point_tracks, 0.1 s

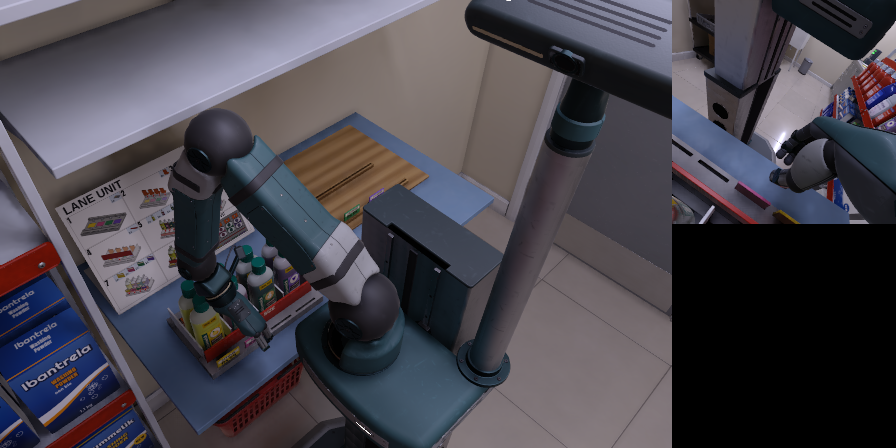R -173 238 1235, 6 50 87, 67 62 -41, 18, tips 14 38 125, 21 71 126, 4 71 125. Base. Camera 2022, 1 -69 -72
0: (245.6, 311.2, 1.131)
1: (251.3, 324.7, 1.243)
2: (261.8, 336.8, 1.227)
3: (0.014, 0.038, 0.125)
4: (0.021, 0.071, 0.126)
5: (0.004, 0.071, 0.125)
base: (0.000, 0.000, 0.000)

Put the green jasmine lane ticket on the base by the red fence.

0: (245.5, 311.0, 1.132)
1: (251.2, 324.6, 1.243)
2: (261.7, 336.7, 1.228)
3: (0.014, 0.038, 0.124)
base: (-0.012, 0.000, 0.000)
